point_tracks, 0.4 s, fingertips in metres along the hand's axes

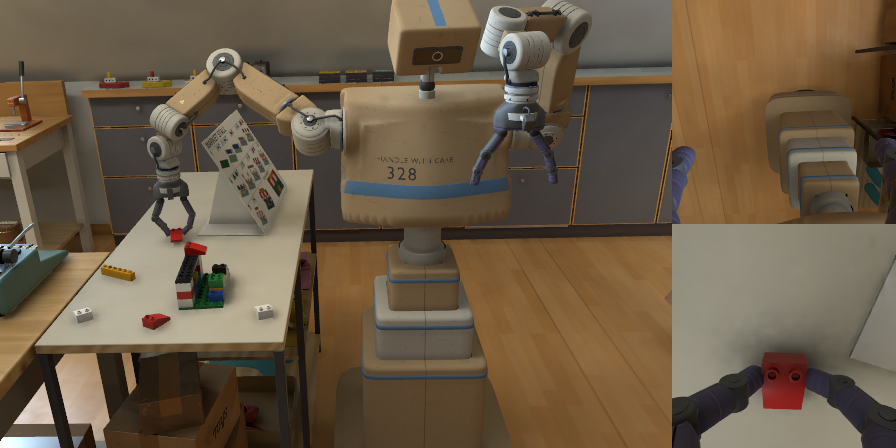R -435 17 1689, 3 93 37, 98 -10 18, 25, tips 0 -21 145, 0 20 146. L 342 -89 1186, 3 93 38, -100 2 4, 126, tips 0 75 146, 0 -74 147. Base. Camera 666, -3 -93 -38
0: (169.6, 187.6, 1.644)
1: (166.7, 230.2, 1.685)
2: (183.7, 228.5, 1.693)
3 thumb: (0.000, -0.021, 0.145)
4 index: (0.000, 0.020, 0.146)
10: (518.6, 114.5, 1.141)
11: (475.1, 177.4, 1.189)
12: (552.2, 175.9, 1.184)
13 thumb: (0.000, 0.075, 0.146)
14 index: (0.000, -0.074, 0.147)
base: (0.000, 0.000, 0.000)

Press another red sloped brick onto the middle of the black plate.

0: (168.0, 167.7, 1.557)
1: (168.1, 213.4, 1.595)
2: (179.8, 211.1, 1.608)
3 thumb: (0.000, 0.001, 0.135)
4 index: (0.000, -0.011, 0.130)
10: (518.9, 114.5, 1.141)
11: (475.3, 177.4, 1.189)
12: (552.4, 175.9, 1.183)
